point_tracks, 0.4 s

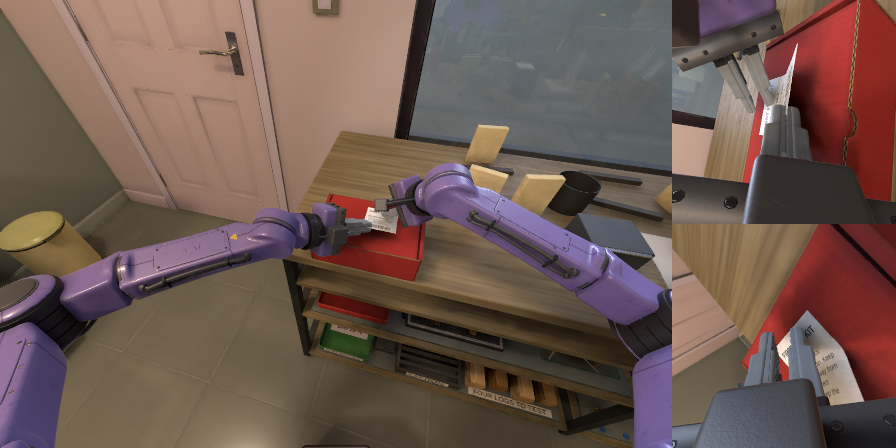R 122 -39 672, -32 7 94, 34 94 4, 13. L 59 4 613, 80 -6 60, -13 95 28, 0. Base. Head 0 46. Camera 1338, 0 -69 -72
0: (416.4, 198.9, 0.559)
1: (383.9, 200.3, 0.672)
2: (388.6, 213.2, 0.673)
10: (315.7, 229.1, 0.541)
11: (361.6, 229.1, 0.616)
12: (363.1, 220.4, 0.610)
base: (0.000, 0.000, 0.000)
head: (0.001, 0.802)

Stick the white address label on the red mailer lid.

0: (416.0, 200.8, 0.562)
1: (383.7, 201.8, 0.674)
2: (388.4, 214.8, 0.676)
10: (315.8, 229.1, 0.541)
11: (361.1, 232.2, 0.618)
12: (363.6, 217.3, 0.608)
head: (0.003, 0.802)
